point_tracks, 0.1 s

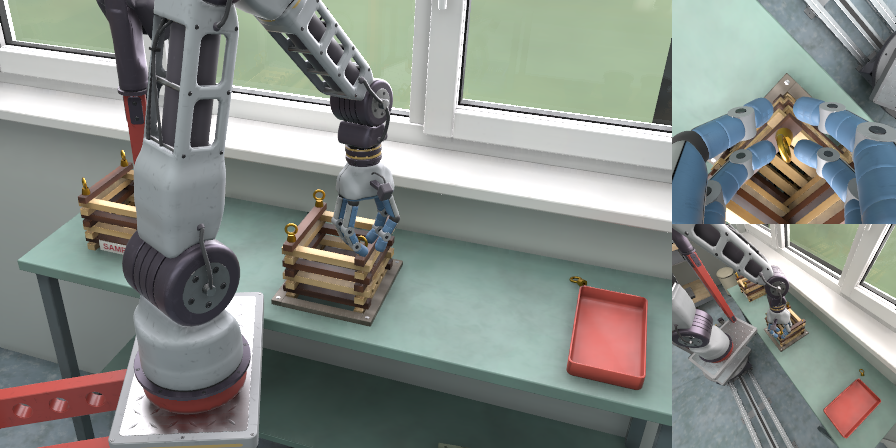R 53 30 1308, 5 90 43, -91 22 -35, 14, tips 19 -15 147, 18 15 147, -18 15 147, -18 -15 146. Base. Camera 1584, 0 -86 -52
0: (363.4, 176.0, 1.256)
1: (374.5, 238.4, 1.314)
2: (356.9, 242.9, 1.302)
3: (0.019, -0.015, 0.147)
4: (0.018, 0.015, 0.147)
5: (-0.018, 0.015, 0.147)
6: (-0.018, -0.015, 0.146)
base: (0.000, 0.000, 0.000)

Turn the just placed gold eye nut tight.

0: (362.8, 179.1, 1.262)
1: (375.0, 239.8, 1.322)
2: (360.6, 246.6, 1.304)
3: (0.019, -0.015, 0.146)
